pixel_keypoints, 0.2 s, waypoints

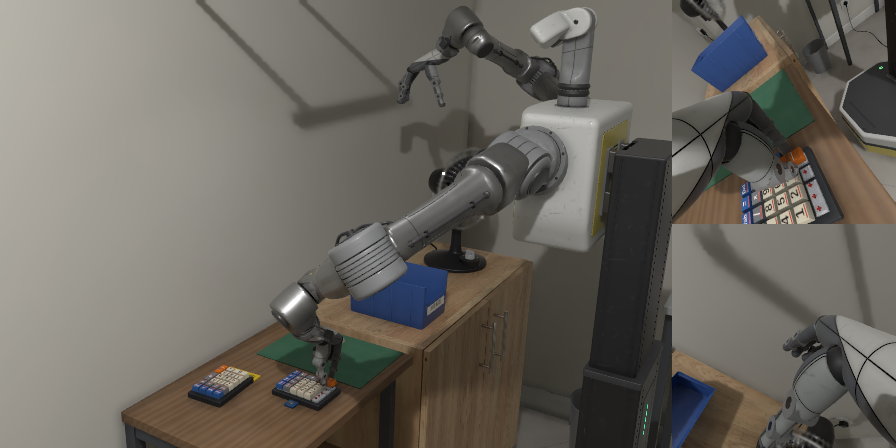R 234 -340 1980, -1 95 30, -80 -19 57, 104, tips 9 -10 133, 25 112 135, 7 113 135, -11 113 131. L -19 340 1605, -1 95 30, -52 25 -81, 4, tips 16 -36 134, 17 -64 136, 7 -48 73, -10 -45 65. Base. Camera 1647, 1 -95 -30

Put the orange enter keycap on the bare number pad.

R585249500t500500500i500500500m500500500r500500500 L491653500489728502492724498t501496499i501505498m500500500r500500500 B500500500
